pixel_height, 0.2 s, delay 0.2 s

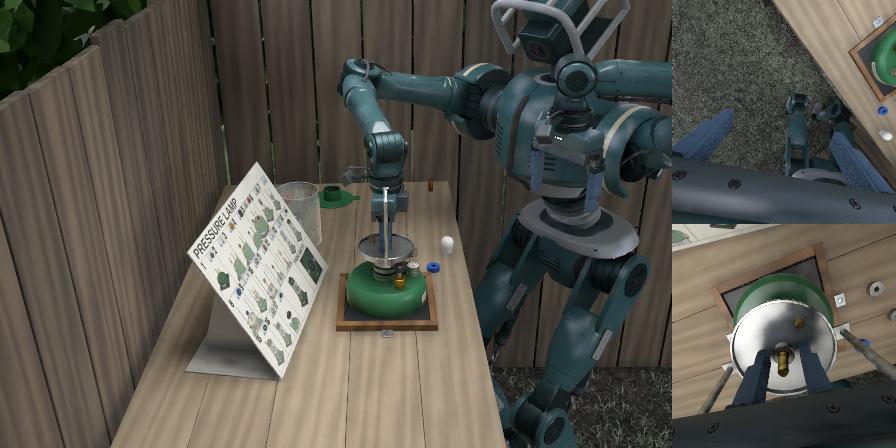R 74 730 1353, -1 100 0, 17 0 99, 33. L 372 550 1175, 0 100 0, -55 0 83, 110. Base. Camera 881, -2 45 89, 100 4 0

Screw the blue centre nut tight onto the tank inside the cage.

R389205233500498500500 L562192332 B500500500
